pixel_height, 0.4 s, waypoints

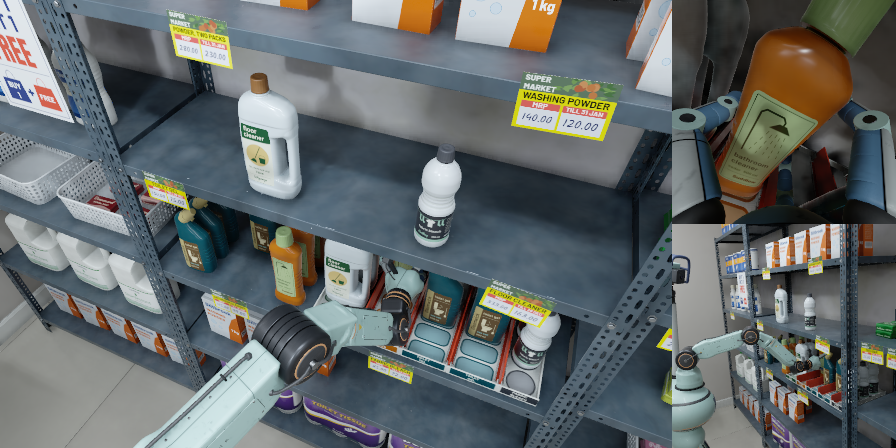R 200 927 859, 33 4 94, 94 0 -33, 90, tips 0 -56 146, 42 28 147, -45 28 147. Base. Camera 1071, 0 69 72, 100 0 0

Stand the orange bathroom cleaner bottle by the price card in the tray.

R412253145500500500541t500478497i520512497m481511498 B500500500
